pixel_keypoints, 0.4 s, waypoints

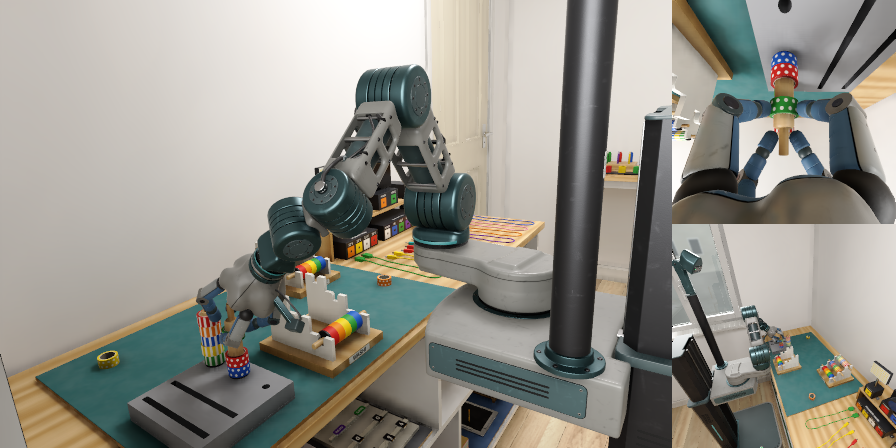R -188 169 822, -49 62 61, -87 -35 -35, 40, tips 0 -34 157, 35 0 157, 0 24 154, -25 0 153. Base. Camera 1294, -7 -96 -26

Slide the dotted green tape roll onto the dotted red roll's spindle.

R422610509407666505383656512t500506498i489500497m500500500r500500500 B500500500
